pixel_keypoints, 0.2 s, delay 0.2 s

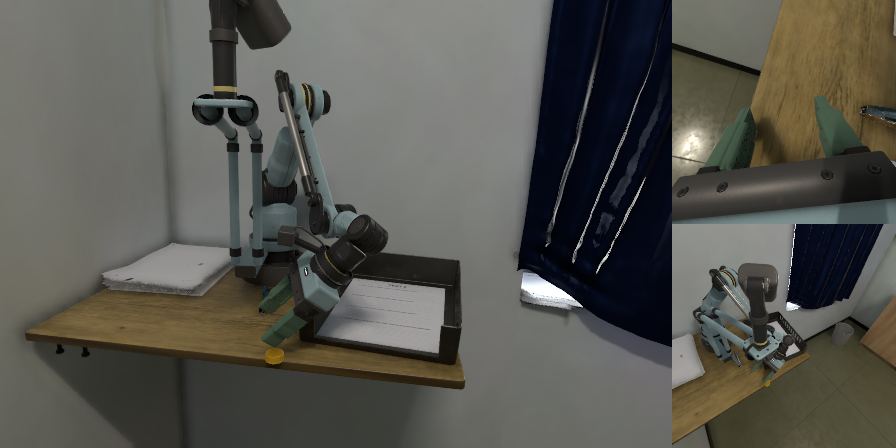R -105 157 707, -71 66 26, -20 -53 82, 63. Camera 360, 3 -97 -22

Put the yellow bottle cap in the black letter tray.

R489580461440683464429620456
